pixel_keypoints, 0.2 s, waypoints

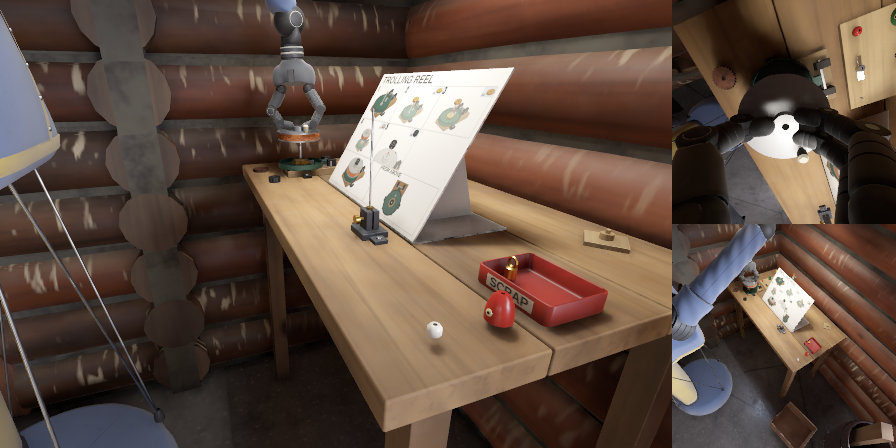R -104 -260 1000, 4 93 37, 100 -2 -7, 21, tips 0 -22 158, 15 20 161, -15 22 161. Base. Camera 1083, 0 -93 -36

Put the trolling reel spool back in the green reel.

R458291516457360515467359516t500515493i500484492m500484491 B500500500
